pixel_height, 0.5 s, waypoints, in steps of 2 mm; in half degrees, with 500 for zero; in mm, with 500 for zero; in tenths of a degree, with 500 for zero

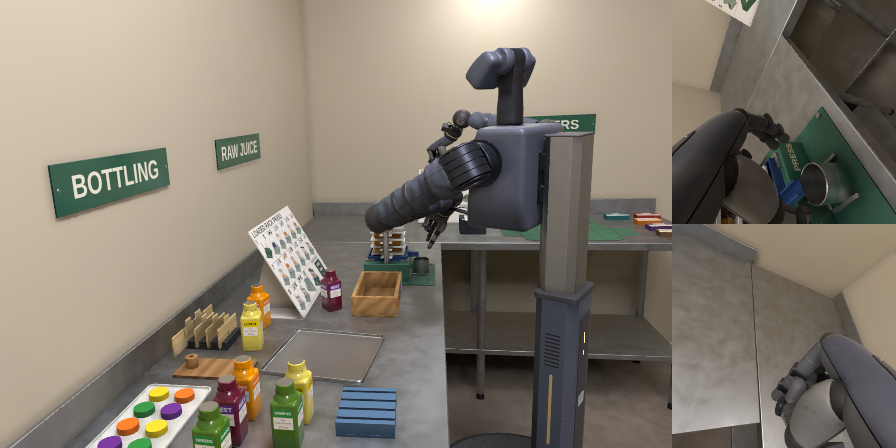R 396 247 2128, 0 100 0, -76 0 65, 0, tips 21 44 81, 17 48 125, 6 44 74, -10 40 66, -22 38 59. L 317 472 1823, -42 90 9, -18 1 -98, 72, tips 14 -3 124, 24 -90 125, 6 -90 125, -10 -41 66, -22 -39 59. Base. Camera 1414, -1 21 98, 100 5 0

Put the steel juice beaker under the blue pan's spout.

R435168583t501501501i500500500m500500500r500500500l500500501 L439222506500500500500t500500500i500500500m500500500r500500500l500500500 B500500500
